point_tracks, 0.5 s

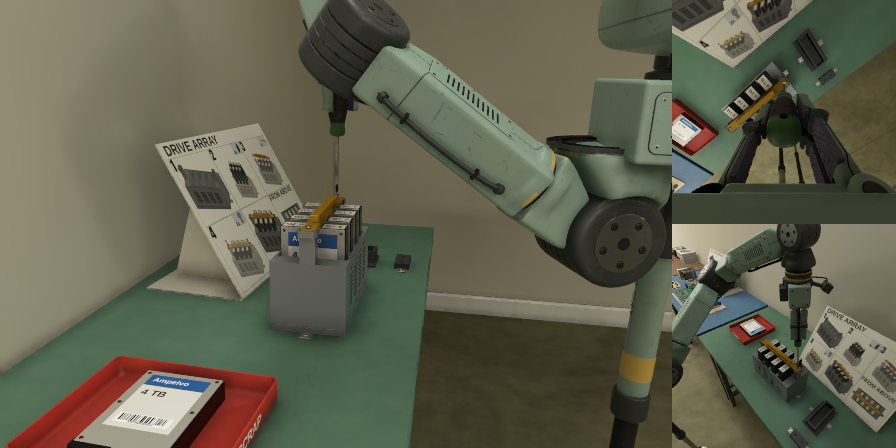R 3 -212 941, -1 95 32, 78 -20 59, 31. Base. Camera 385, 1 -96 -27
0: (337.4, 24.3, 0.902)
1: (325.1, 99.8, 0.926)
2: (348.2, 98.0, 0.956)
base: (0.000, 0.000, 0.000)

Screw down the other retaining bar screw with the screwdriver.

0: (338.0, 24.6, 0.905)
1: (339.3, 99.6, 0.933)
2: (335.4, 98.4, 0.952)
